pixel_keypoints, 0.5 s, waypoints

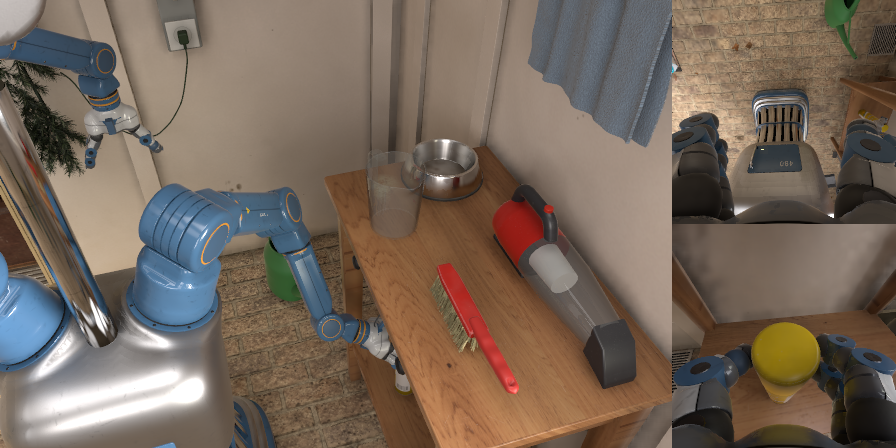R 172 300 1447, 89 30 35, 7 66 -74, 50, tips 0 -36 116, 16 36 117, -15 37 117. L -472 -162 1273, 4 74 67, 96 -20 17, 115, tips 0 72 116, 15 -71 117, -15 -71 117. Camera 1602, -4 -74 -67

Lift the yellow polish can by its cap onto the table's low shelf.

R526666506565668502568695510t500512496i501491498m501490498 L271318500
